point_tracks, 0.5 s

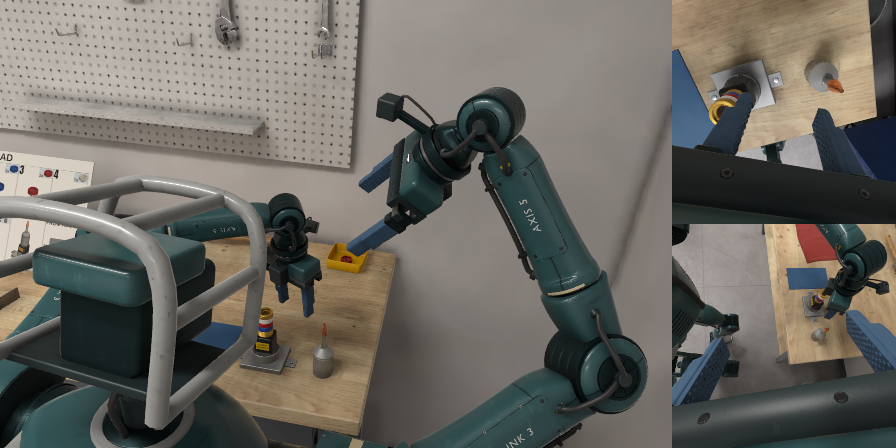R 37 -14 729, -63 47 62, 15 -70 70, 110. L -80 157 1101, 4 83 55, 76 33 -56, 58. Base. Camera 811, 4 -89 -46
0: (430.4, 162.5, 0.655)
1: (357.0, 248.3, 0.683)
2: (368.7, 179.9, 0.774)
10: (289.5, 253.5, 1.035)
11: (309.2, 310.1, 1.080)
12: (280.9, 294.0, 1.123)
base: (0.000, 0.000, 0.000)

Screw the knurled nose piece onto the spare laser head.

0: (430.4, 162.4, 0.655)
1: (356.9, 248.2, 0.683)
2: (368.6, 179.8, 0.774)
10: (326.4, 261.3, 1.040)
11: (338.7, 323.1, 1.070)
12: (310.1, 304.2, 1.120)
